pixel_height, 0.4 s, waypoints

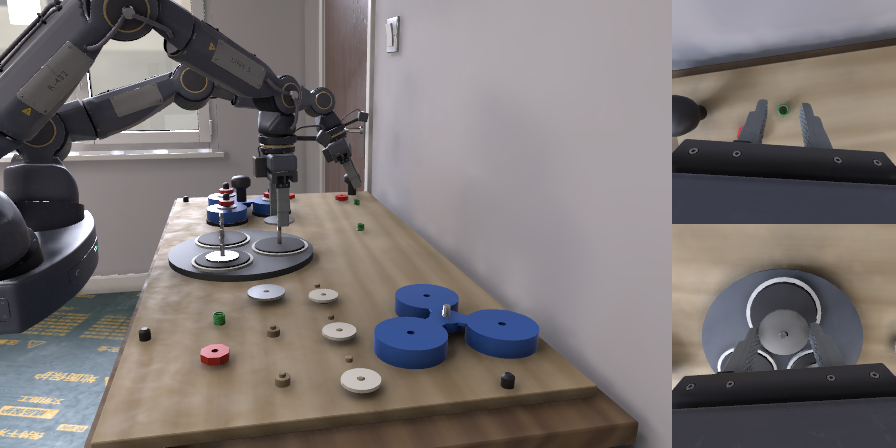R -106 266 1015, 0 100 0, 31 0 -95, 57. L 54 281 1422, 44 90 -2, -4 0 -100, 37. Base. Camera 358, 0 27 96, 100 0 0

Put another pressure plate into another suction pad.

R279234054500500500491 L355181077 B500500500
